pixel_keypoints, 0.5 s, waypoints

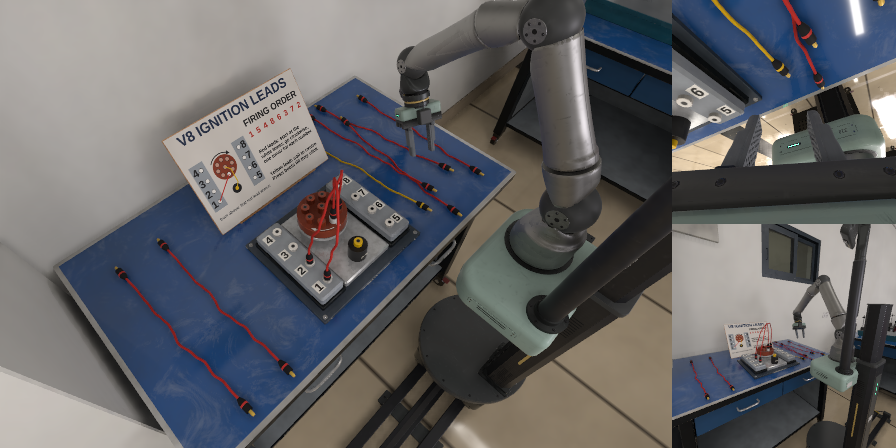R 234 -205 1096, 20 87 45, 94 -30 16, 46. Base. Camera 1768, 0 -57 -82

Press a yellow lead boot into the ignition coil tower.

R568354539573424514594405527 B500500500
